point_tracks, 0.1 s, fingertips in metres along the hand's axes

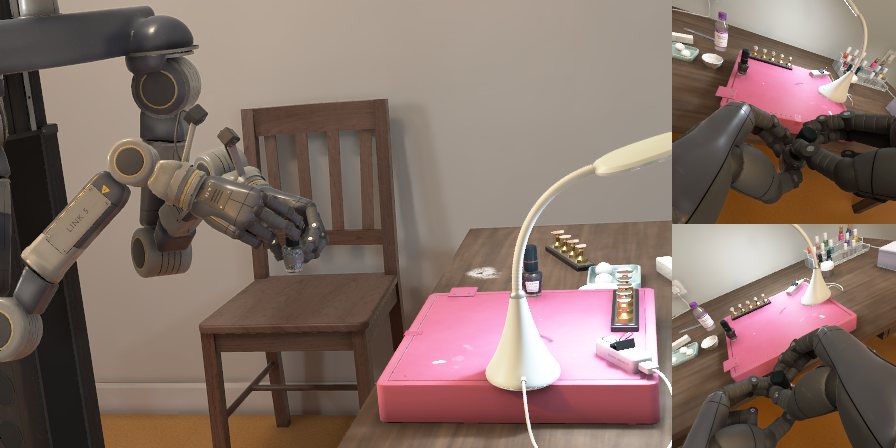R -70 4 1621, 70 44 57, 58 11 -81, 12, tips 16 36 124, 23 64 125, 5 63 124, -10 40 61, -21 40 55. L -61 41 1639, 5 73 -68, -100 9 3, 22, tips 17 -27 124, 24 -66 126, 7 -62 125, -10 -43 56, -22 -42 51. Camera 1226, -10 -97 -21
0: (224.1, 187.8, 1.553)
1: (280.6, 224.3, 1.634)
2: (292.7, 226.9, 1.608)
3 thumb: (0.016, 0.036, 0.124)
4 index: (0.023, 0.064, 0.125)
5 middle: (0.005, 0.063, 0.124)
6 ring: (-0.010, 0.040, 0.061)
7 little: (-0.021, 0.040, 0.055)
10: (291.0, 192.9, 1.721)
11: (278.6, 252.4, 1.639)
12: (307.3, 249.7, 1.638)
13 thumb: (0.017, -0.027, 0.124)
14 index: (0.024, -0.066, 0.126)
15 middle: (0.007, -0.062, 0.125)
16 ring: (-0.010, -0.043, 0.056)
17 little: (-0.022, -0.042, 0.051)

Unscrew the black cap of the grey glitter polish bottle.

0: (230.1, 188.4, 1.542)
1: (281.8, 224.9, 1.628)
2: (291.1, 226.1, 1.614)
3 thumb: (0.019, 0.068, 0.108)
4 index: (0.021, 0.047, 0.118)
5 middle: (0.005, 0.047, 0.117)
6 ring: (-0.010, 0.040, 0.059)
7 little: (-0.021, 0.040, 0.053)
10: (301.5, 192.4, 1.719)
11: (284.5, 251.9, 1.641)
12: (302.6, 250.9, 1.636)
13 thumb: (0.021, -0.062, 0.109)
14 index: (0.021, -0.044, 0.118)
15 middle: (0.005, -0.048, 0.118)
16 ring: (-0.010, -0.043, 0.055)
